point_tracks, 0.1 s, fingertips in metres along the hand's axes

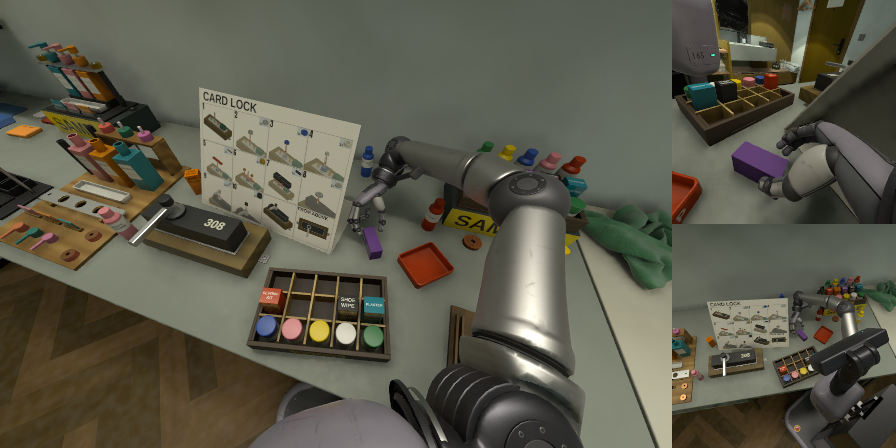R 84 13 565, 13 97 21, -98 16 -13, 40, tips 13 13 105, 20 65 105, 5 66 105, -8 34 55. Base. Head -13 52. Camera 495, 0 -62 -78
0: (363.7, 179.1, 0.540)
1: (380.4, 226.1, 0.569)
2: (357.0, 230.1, 0.561)
3 thumb: (0.013, 0.013, 0.105)
4 index: (0.020, 0.065, 0.105)
5 middle: (0.005, 0.066, 0.105)
6 ring: (-0.008, 0.034, 0.055)
base: (0.000, 0.000, 0.000)
head: (-0.220, 0.901)

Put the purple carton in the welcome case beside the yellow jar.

0: (360.4, 177.9, 0.561)
1: (379.6, 224.0, 0.572)
2: (356.4, 228.2, 0.565)
3 thumb: (0.013, 0.012, 0.105)
5 middle: (0.005, 0.065, 0.105)
6 ring: (-0.008, 0.034, 0.054)
